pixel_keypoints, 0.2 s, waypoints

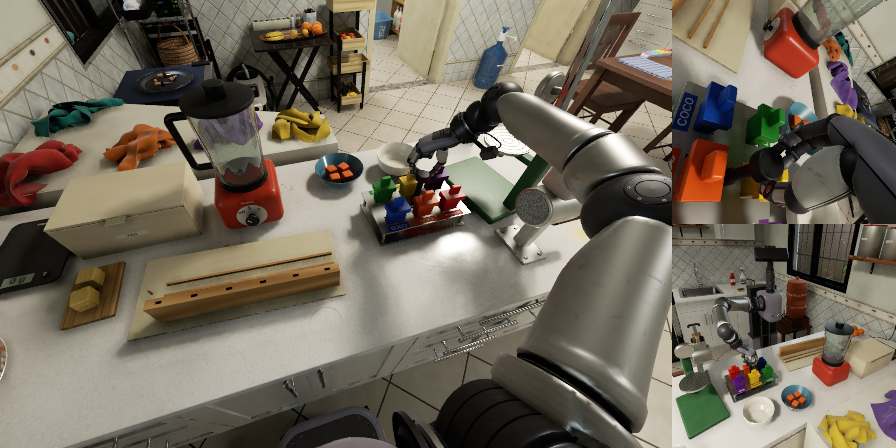R 210 -123 637, 2 63 77, -95 -22 21, 21, tips 10 24 104, 20 60 105, 5 54 104, -8 34 51. Base. Head -16 50. Camera 563, 0 -64 -77

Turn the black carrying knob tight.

R600354502588426497583418505t505511497i499492498m500496499r500500498 B500500500 E501499
